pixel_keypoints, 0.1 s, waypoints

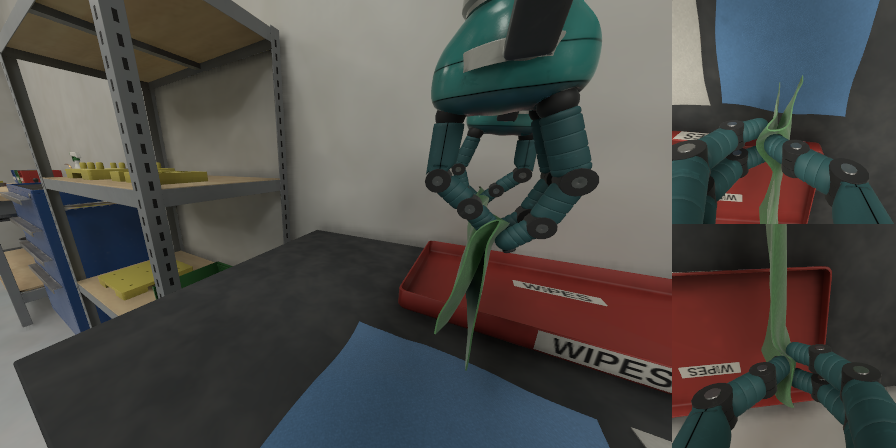R 220 -42 337, -2 91 42, -86 -23 46, 0, tips 0 -3 144, 12 10 147, -12 10 144. L 120 1 191, 5 94 33, -87 -12 47, 0, tips 0 -7 139, 12 -20 146, -12 -18 146. Base. Head 5 15. Camera 234, 0 -97 -26

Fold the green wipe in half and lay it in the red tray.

R671324502652459501636455501t500520488i500478490m500489495 L668251506627497498654502498t500490494i500515495m500515494 B500500500 E498500
